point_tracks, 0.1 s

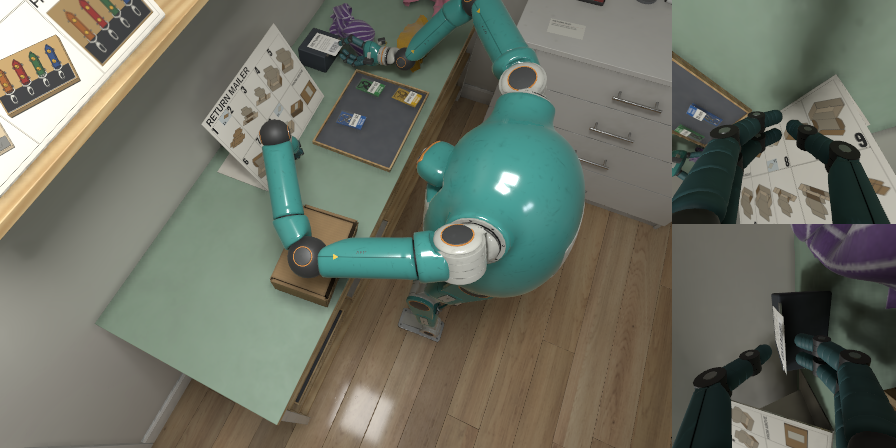R 27 -618 1525, -86 -31 40, 21 50 84, 25, tips 0 -22 145, 12 20 146, -12 21 146. L -141 -196 1249, 1 6 100, -94 35 -1, 4, tips 0 11 145, 12 -10 146, -12 -10 146. Base. Camera 2032, -5 -43 -90
0: (373.1, 53.0, 1.476)
1: (341.2, 42.6, 1.506)
2: (343.8, 53.3, 1.544)
3: (0.000, -0.022, 0.145)
4: (0.012, 0.020, 0.146)
5: (-0.012, 0.021, 0.146)
10: (280.6, 145.4, 1.129)
11: (282.2, 156.5, 1.249)
12: (289.9, 153.7, 1.249)
13: (0.000, 0.011, 0.145)
14: (0.012, -0.010, 0.146)
15: (-0.012, -0.010, 0.146)
base: (0.000, 0.000, 0.000)

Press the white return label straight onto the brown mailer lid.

0: (370.3, 52.6, 1.479)
1: (338.8, 42.9, 1.511)
2: (341.0, 52.1, 1.544)
3: (0.000, -0.018, 0.145)
4: (0.012, 0.016, 0.146)
5: (-0.012, 0.016, 0.146)
10: (280.7, 145.4, 1.129)
11: (282.2, 156.6, 1.248)
12: (290.1, 153.7, 1.248)
15: (-0.012, -0.010, 0.147)
